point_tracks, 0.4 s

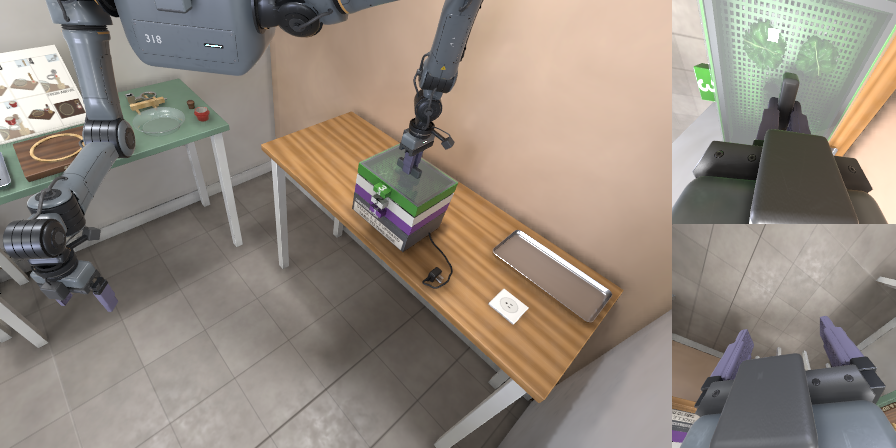R -547 169 773, -7 68 73, -99 -12 1, 94. L 228 -173 1078, -7 68 73, 77 -43 47, 17. Base. Camera 876, 7 -68 -73
0: (59.8, 267.3, 0.686)
1: (112.3, 302.8, 0.772)
2: (61.5, 296.4, 0.774)
10: (418.7, 132.7, 0.991)
11: (413.2, 164.5, 1.087)
12: (405.0, 168.7, 1.069)
base: (0.000, 0.000, 0.000)

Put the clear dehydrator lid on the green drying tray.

0: (60.0, 267.4, 0.686)
1: (112.5, 302.9, 0.772)
2: (61.7, 296.4, 0.774)
10: (418.7, 133.9, 0.993)
11: (416.1, 164.0, 1.096)
12: (402.0, 171.3, 1.066)
